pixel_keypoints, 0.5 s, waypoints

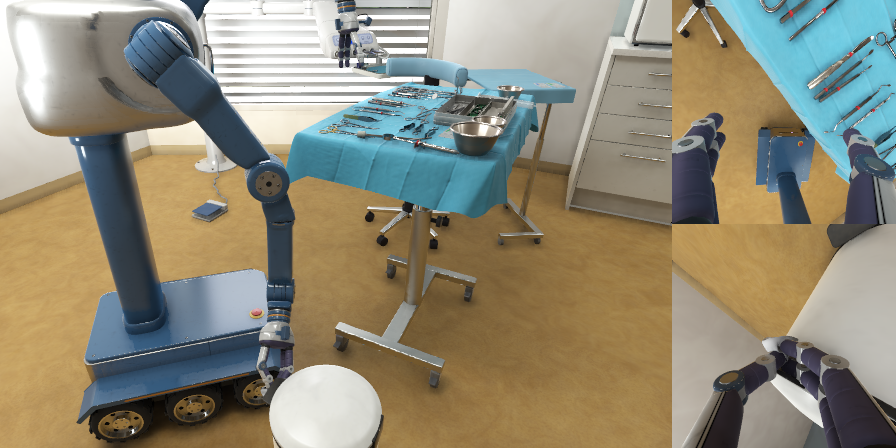R -150 385 1020, -2 89 -45, 78 30 55, 0, tips 0 -6 146, 12 4 147, -12 3 147. L 53 -528 1389, 12 92 36, 34 30 -89, 126, tips 0 75 145, 12 -74 147, -12 -74 147. Camera 1186, 0 -87 -49

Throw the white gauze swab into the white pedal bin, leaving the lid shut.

R451645482444719469454721471t500525485i500479489m500480489 L511198500
